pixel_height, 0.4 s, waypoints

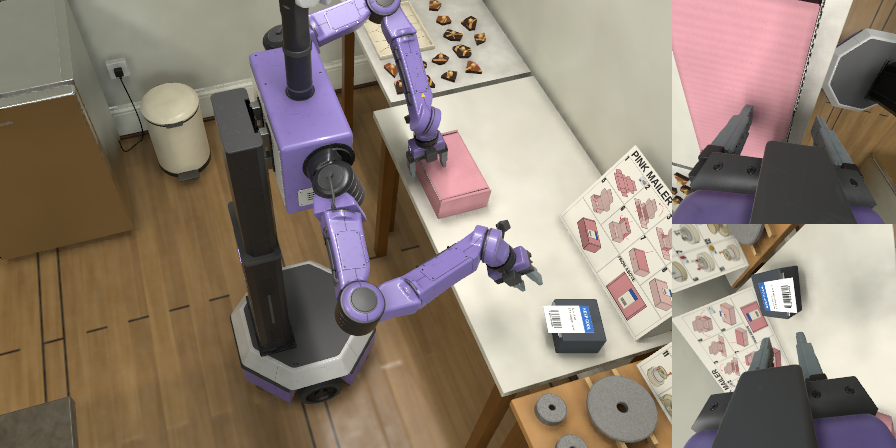R 458 1424 840, 64 77 0, -77 64 0, 35. L 260 1541 1301, 13 99 5, -95 14 -28, 85. Base. Camera 1626, 0 82 58, 100 1 0

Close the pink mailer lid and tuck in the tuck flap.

R529294168500501480500 L428160110500500500497 B500500500
